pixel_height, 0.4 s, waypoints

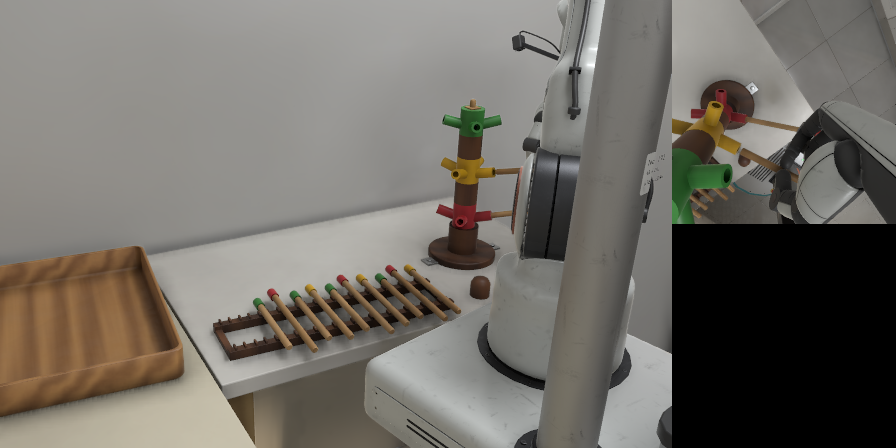R 345 422 1194, -54 53 -65, 48 83 28, 0, tips 24 54 154, 26 78 156, 9 64 89, -14 61 80, -31 59 73. Base. Camera 617, 1 40 92, 100 -2 0

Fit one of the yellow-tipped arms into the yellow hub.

R528172193500500500500t501509496i501492496m500500500r500500500l501500500 B500500500
